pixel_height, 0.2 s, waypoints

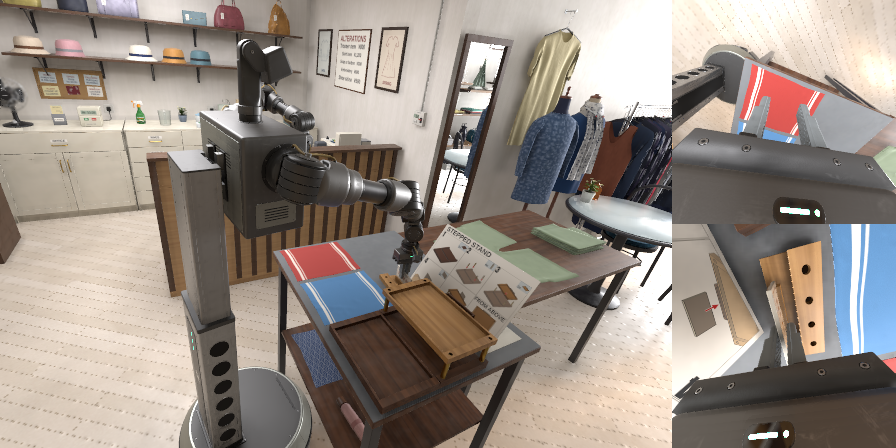R 347 789 1143, -1 100 0, -94 0 -34, 10. L -115 552 1437, 0 100 0, 82 0 57, 38. Base. Camera 854, 4 45 89, 100 -8 0

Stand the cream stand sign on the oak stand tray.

R403274065500500500490 L299186302 B500500500
